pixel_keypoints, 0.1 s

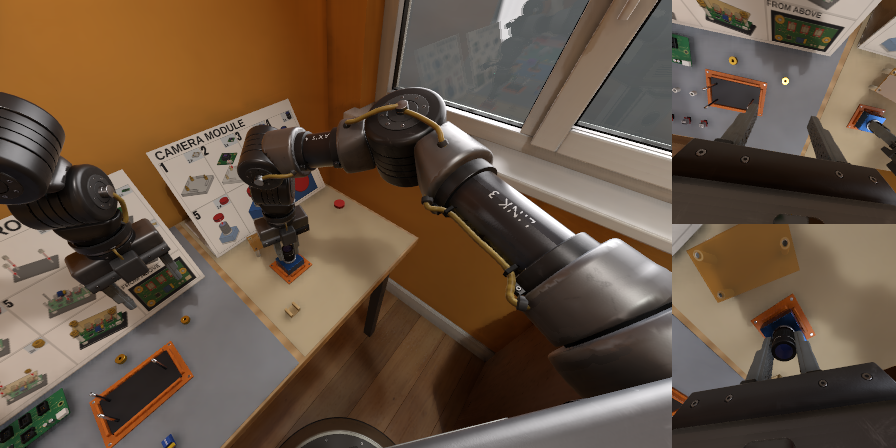R -121 70 667, 0 69 72, 88 -34 33, 29. L -325 111 472, 0 69 72, 68 -53 51, 70. Base. Camera 591, 0 -69 -73

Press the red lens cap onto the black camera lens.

R444490500443540513460541487 L277527500 B500500500
